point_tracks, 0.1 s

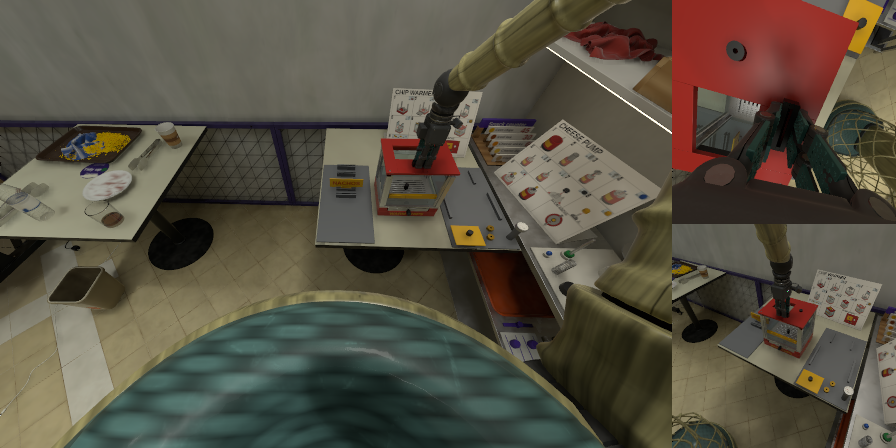R 297 -216 770, 0 59 81, -2 81 -59, 19. Base. Camera 767, 0 -58 -81
0: (434.8, 127.2, 0.673)
1: (420.9, 156.3, 0.781)
2: (423.2, 163.6, 0.759)
base: (0.000, 0.000, 0.000)

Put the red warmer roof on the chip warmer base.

0: (433.8, 130.0, 0.680)
1: (420.7, 160.0, 0.783)
2: (421.8, 163.8, 0.771)
